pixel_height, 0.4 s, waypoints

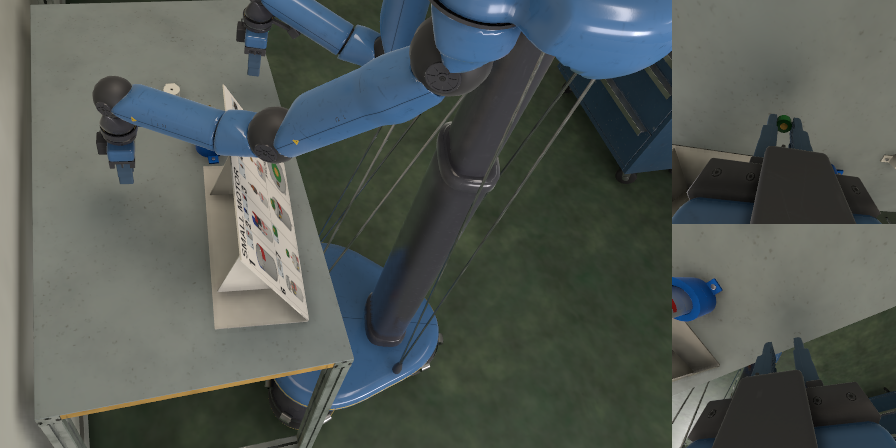R -25 1073 1200, -1 100 0, 0 0 100, 28. L -267 1106 858, 0 100 0, -18 0 98, 21. Base. Camera 1198, 13 81 57, 99 -16 0

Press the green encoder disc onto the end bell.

R253065125 L125117161501446500479 B500500500
